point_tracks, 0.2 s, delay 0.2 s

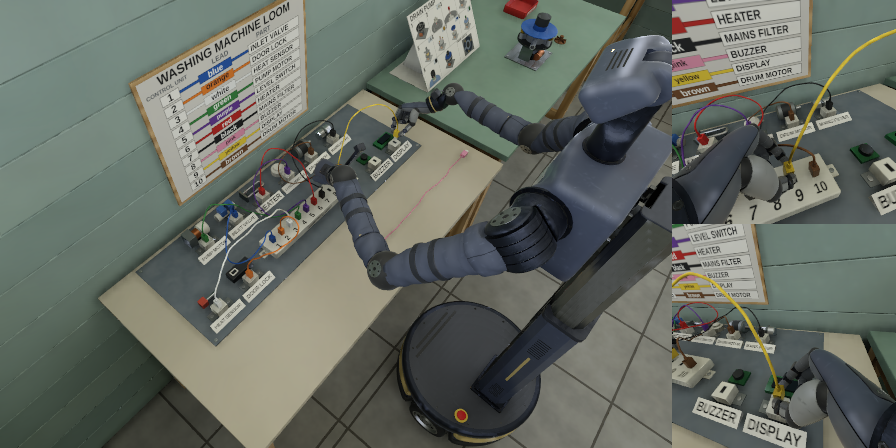R 218 -328 1617, -45 84 32, -76 -54 36, 6, tips 15 32 124, 16 61 125, 7 45 63, -10 43 56, -22 42 51. L -4 -157 1481, 26 19 95, 79 52 -32, 5, tips 15 -33 124, 15 -62 126, 7 -45 63, -10 -43 56, -22 -42 51. Base. Camera 1194, 3 -58 -81
0: (413.8, 99.0, 1.579)
1: (399.6, 131.9, 1.612)
2: (393.8, 128.5, 1.622)
3: (0.015, 0.032, 0.124)
4: (0.016, 0.061, 0.125)
5: (0.007, 0.045, 0.063)
6: (-0.010, 0.043, 0.056)
7: (-0.022, 0.042, 0.051)
10: (323.4, 162.8, 1.368)
11: (336.9, 176.4, 1.477)
12: (330.8, 172.7, 1.485)
13: (0.015, -0.033, 0.124)
14: (0.015, -0.062, 0.126)
15: (0.007, -0.045, 0.063)
16: (-0.010, -0.043, 0.056)
17: (-0.022, -0.042, 0.051)
base: (0.000, 0.000, 0.000)

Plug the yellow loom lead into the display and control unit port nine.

0: (413.5, 102.8, 1.584)
1: (398.1, 134.9, 1.619)
2: (393.6, 132.2, 1.626)
3: (0.016, 0.039, 0.122)
4: (0.017, 0.054, 0.123)
6: (-0.011, 0.043, 0.056)
10: (326.3, 163.1, 1.382)
11: (338.5, 176.1, 1.493)
12: (333.7, 173.1, 1.499)
13: (0.016, -0.044, 0.121)
14: (0.017, -0.052, 0.123)
17: (-0.021, -0.041, 0.051)
